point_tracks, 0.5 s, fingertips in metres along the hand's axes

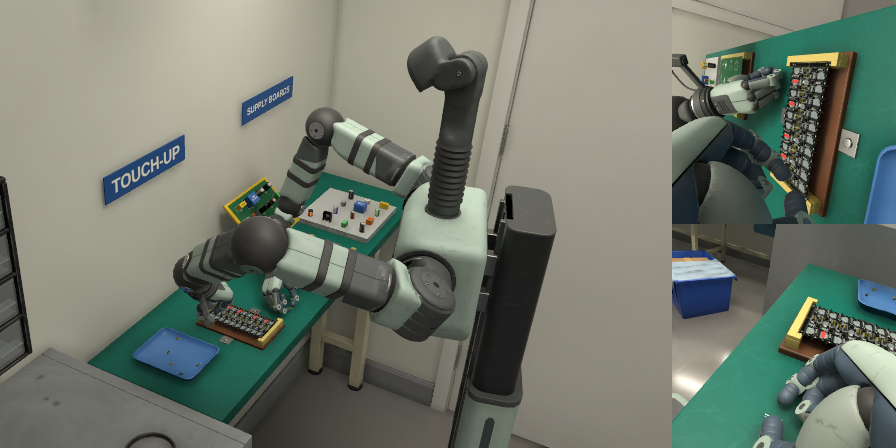R -106 203 1747, 44 88 17, -49 40 -77, 5, tips 14 27 91, 15 52 92, 5 36 62, -8 34 55. L -269 193 1582, -40 66 64, -69 25 -68, 4, tips 14 -27 90, 15 -52 92, 6 -36 62, -8 -34 55. Base. Camera 1049, 8 -87 -49
0: (266.7, 264.9, 1.727)
1: (292.7, 306.6, 1.757)
2: (287.0, 311.8, 1.738)
3 thumb: (0.014, 0.027, 0.091)
4 index: (0.015, 0.052, 0.092)
5 middle: (0.005, 0.036, 0.062)
6 ring: (-0.008, 0.034, 0.055)
10: (225.8, 279.5, 1.505)
11: (204.3, 315.5, 1.573)
12: (213.5, 311.6, 1.590)
13 thumb: (0.014, -0.027, 0.090)
14 index: (0.015, -0.052, 0.092)
15 middle: (0.006, -0.036, 0.062)
16 ring: (-0.008, -0.034, 0.055)
base: (0.000, 0.000, 0.000)

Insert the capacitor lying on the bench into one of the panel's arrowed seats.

0: (266.7, 265.3, 1.724)
1: (292.8, 307.1, 1.754)
2: (287.0, 312.3, 1.735)
4 index: (0.015, 0.051, 0.092)
5 middle: (0.005, 0.037, 0.062)
10: (225.9, 279.4, 1.505)
11: (204.3, 315.4, 1.573)
12: (213.6, 311.5, 1.590)
14 index: (0.016, -0.051, 0.092)
